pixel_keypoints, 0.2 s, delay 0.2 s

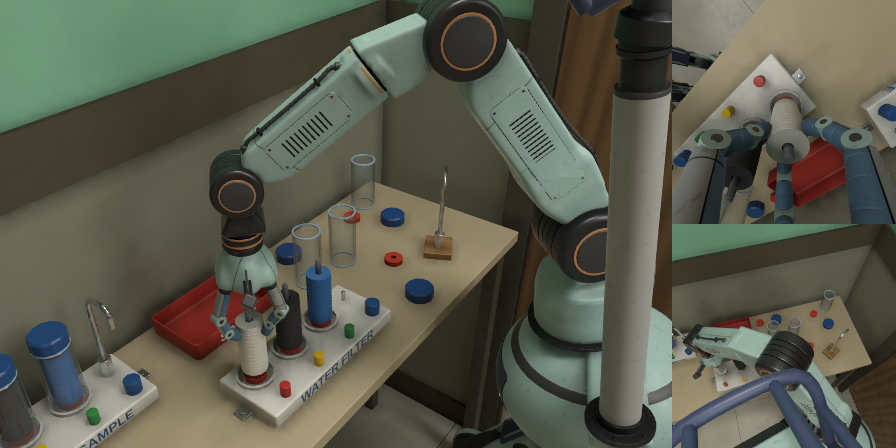R -132 158 979, 1 85 53, -94 -17 29, 35, tips 0 -23 146, 25 15 146, -22 13 146. Base. Camera 1619, -2 -84 -54

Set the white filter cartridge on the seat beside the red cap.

R411564507429659509405651504t500506498i491496497m508496497
